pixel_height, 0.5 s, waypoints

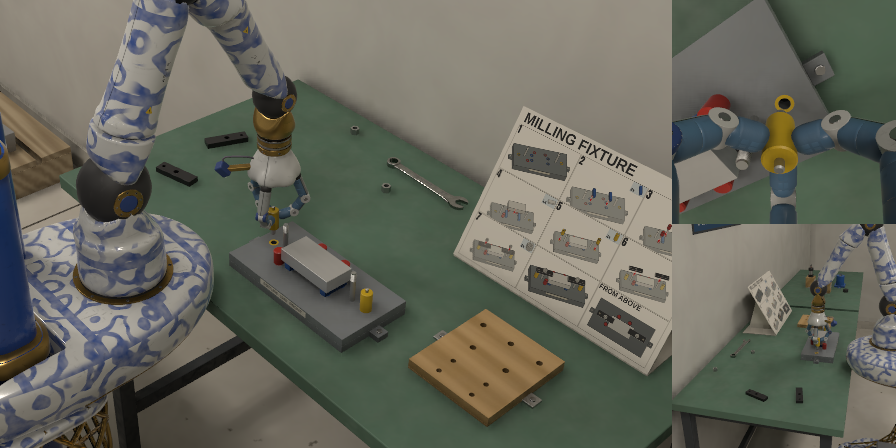R -70 1111 1506, 0 100 -1, 31 1 95, 16, tips 0 -19 131, 13 7 132, -13 7 132. Base. Camera 1196, 2 60 80, 100 -4 0

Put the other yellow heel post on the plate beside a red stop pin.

R272219081500500500485t500505497i491496494m508496494 B500500500
